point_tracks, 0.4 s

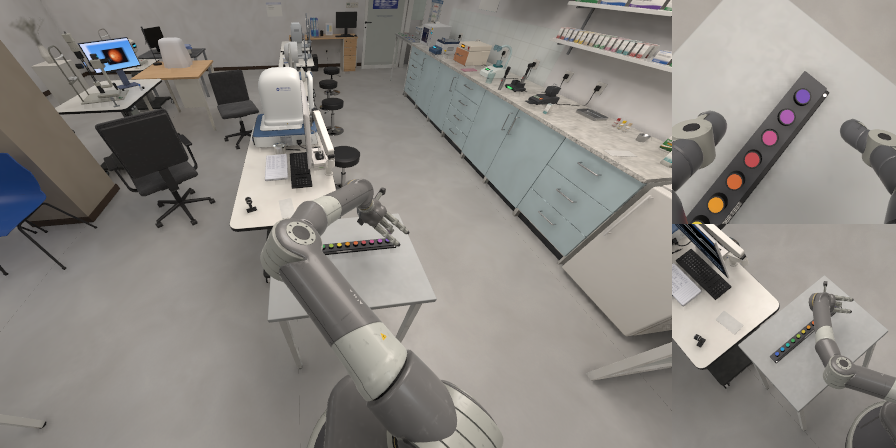R 181 -2 1047, 39 37 84, 69 49 -53, 93, tips 0 -59 176, 30 122 159, 0 57 178, -30 123 159. Camera 898, 0 -70 -72
0: (369.7, 211.0, 0.946)
1: (367.3, 216.2, 1.077)
2: (387.9, 229.2, 1.017)
3: (0.000, -0.059, 0.176)
4: (0.030, 0.122, 0.159)
5: (0.000, 0.057, 0.178)
6: (-0.030, 0.123, 0.159)

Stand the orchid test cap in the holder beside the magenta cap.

0: (359.7, 195.8, 0.887)
1: (358.3, 203.2, 1.019)
2: (380.2, 216.5, 0.957)
3: (0.000, -0.060, 0.176)
4: (0.030, 0.124, 0.157)
5: (0.000, 0.059, 0.178)
6: (-0.030, 0.124, 0.158)
